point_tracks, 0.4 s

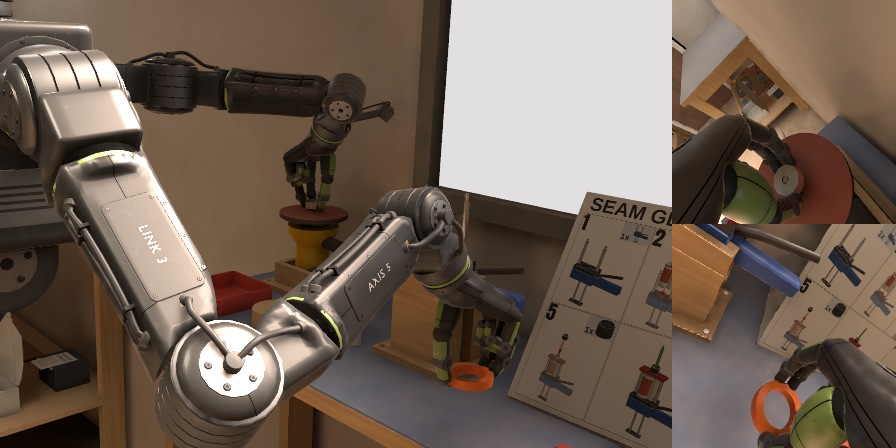R 160 172 932, -3 97 23, 87 -9 49, 50, tips 15 12 124, 24 76 125, 6 78 126, -10 43 56, -22 42 51. L -39 -41 1412, -3 97 24, 56 22 -80, 24, tips 14 -27 124, 24 -66 125, 6 -67 126, -10 -42 56, -22 -41 51. Base. Camera 465, 4 -97 -24
0: (476.0, 271.0, 0.904)
1: (445.1, 372.3, 0.915)
2: (491.2, 361.8, 0.949)
3: (0.015, 0.012, 0.124)
4: (0.024, 0.076, 0.125)
5: (0.006, 0.078, 0.126)
6: (-0.010, 0.043, 0.056)
7: (-0.022, 0.042, 0.051)
10: (315.5, 134.4, 1.383)
11: (320.3, 202.8, 1.395)
12: (307.2, 197.9, 1.430)
13: (0.014, -0.027, 0.124)
14: (0.024, -0.066, 0.125)
15: (0.006, -0.067, 0.126)
16: (-0.010, -0.042, 0.056)
17: (-0.022, -0.041, 0.051)
base: (0.000, 0.000, 0.000)

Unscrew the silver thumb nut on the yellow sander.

0: (475.3, 270.3, 0.904)
1: (449.6, 370.4, 0.918)
2: (485.8, 362.1, 0.945)
3: (0.016, 0.026, 0.123)
4: (0.023, 0.069, 0.125)
5: (0.006, 0.071, 0.124)
6: (-0.011, 0.043, 0.055)
10: (315.7, 134.1, 1.383)
11: (319.4, 203.7, 1.385)
12: (308.3, 196.6, 1.439)
13: (0.015, -0.019, 0.124)
14: (0.024, -0.074, 0.125)
15: (0.006, -0.074, 0.126)
16: (-0.010, -0.040, 0.061)
17: (-0.022, -0.041, 0.055)
